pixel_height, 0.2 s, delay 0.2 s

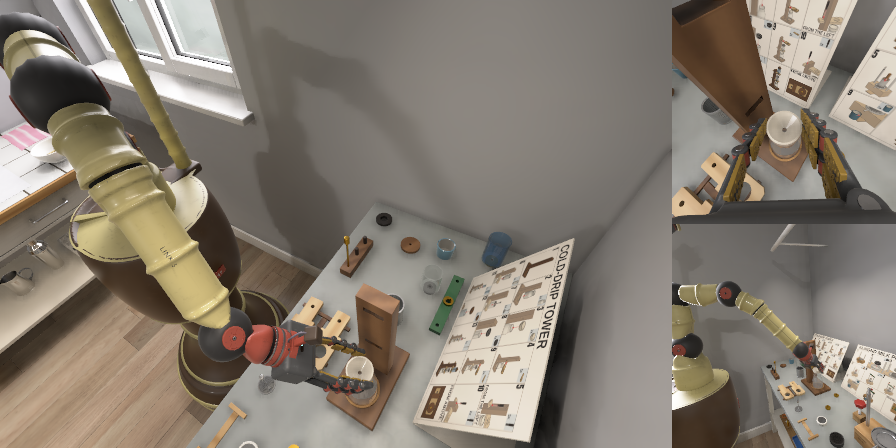R -15 687 241, 72 70 3, 4 0 -100, 53. Base. Camera 838, -6 74 68, 100 8 0

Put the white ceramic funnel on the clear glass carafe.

R356368145500500501493 B500500500
